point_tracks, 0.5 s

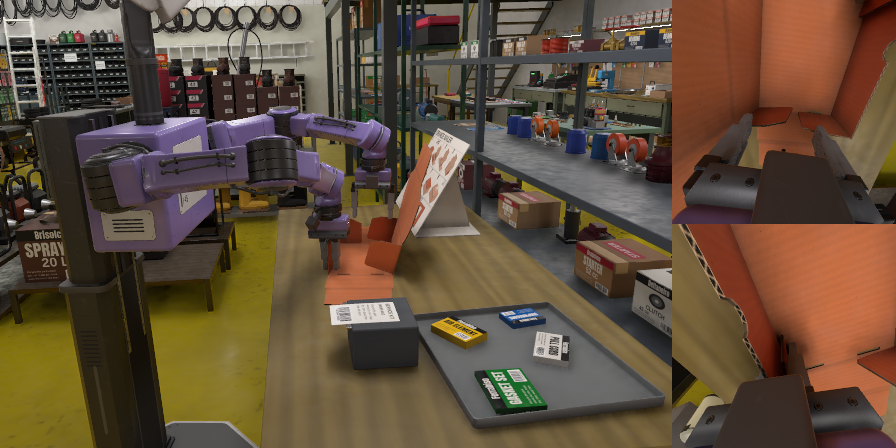R -11 99 1339, 6 96 28, 97 1 -23, 14. L 101 -30 1484, 1 96 29, -99 -3 13, 86. Base. Camera 486, -3 -96 -28
0: (327.5, 216.5, 1.305)
1: (323.7, 262.7, 1.343)
2: (337.1, 263.1, 1.335)
10: (372.2, 169.2, 1.450)
11: (352.4, 211.6, 1.491)
12: (391.0, 212.8, 1.477)
base: (0.000, 0.000, 0.000)

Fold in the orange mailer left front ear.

0: (328.6, 217.5, 1.306)
1: (325.1, 263.6, 1.343)
2: (335.9, 264.2, 1.337)
10: (363.3, 176.0, 1.460)
11: (344.8, 218.4, 1.501)
12: (383.0, 218.7, 1.487)
